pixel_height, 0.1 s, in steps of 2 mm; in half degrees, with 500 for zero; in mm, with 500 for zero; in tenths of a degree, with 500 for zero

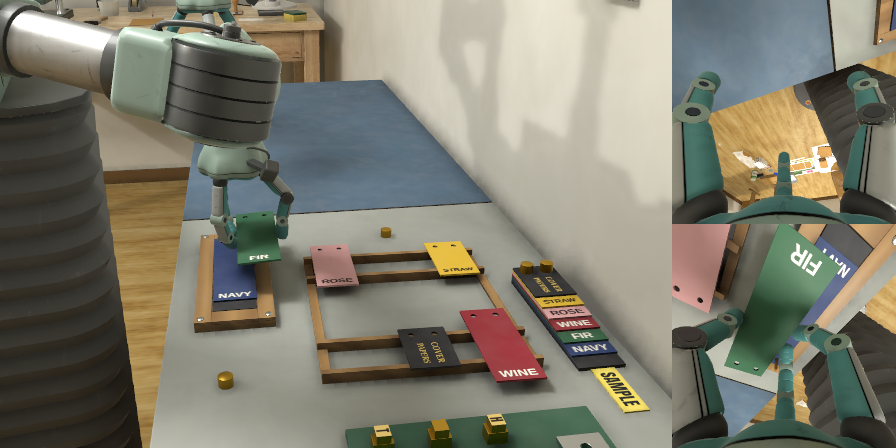R -136 411 902, 1 100 0, -99 1 -13, 46, tips 0 -57 147, 15 11 148, -13 11 148. L -223 243 1239, 0 100 0, 31 0 -95, 142, tips 0 82 147, 71 -41 147, -71 -41 147. Base. Camera 1295, 0 40 91, 100 1 0

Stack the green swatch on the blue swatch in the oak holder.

R214235440500499501485t500507500i499497499m501496499 L207063526 B500500500
